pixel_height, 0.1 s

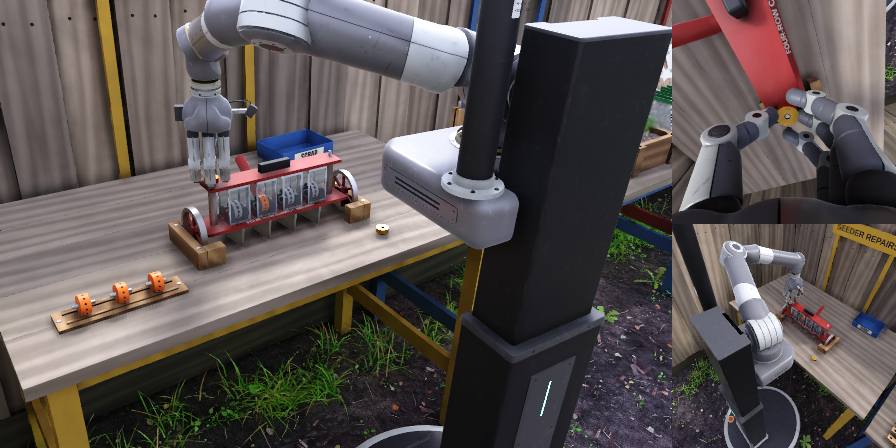R -248 539 1213, 0 100 0, 18 0 -98, 23, tips 0 -20 174, 30 11 173, 0 27 178, -30 9 173. Base. Camera 719, 2 47 88, 100 -4 0

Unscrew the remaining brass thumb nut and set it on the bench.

R209172181500488500485t500517493i500500501m500482495r500500501
